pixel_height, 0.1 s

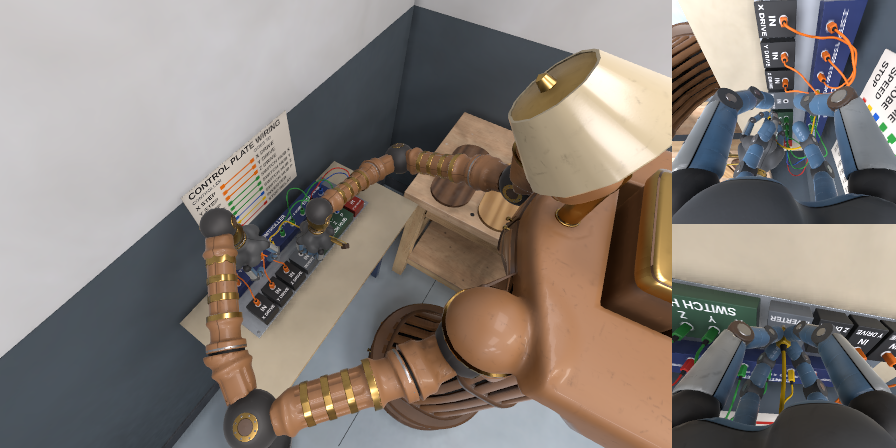R -96 1101 586, -13 99 6, -93 -10 -35, 9, tips 0 -15 178, 14 0 178, 0 14 178, -15 0 178. L -249 928 464, 12 98 17, -98 14 -12, 43, tips 0 32 179, 32 0 179, 0 -31 179, -32 0 179. Base. Camera 1221, -1 84 54, 100 1 0

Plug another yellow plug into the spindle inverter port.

R304249115499508501491t500529479i459500465m495459467r541497465 L261272295499486499499t500500500i500500501m500499500r500500500 B500500500
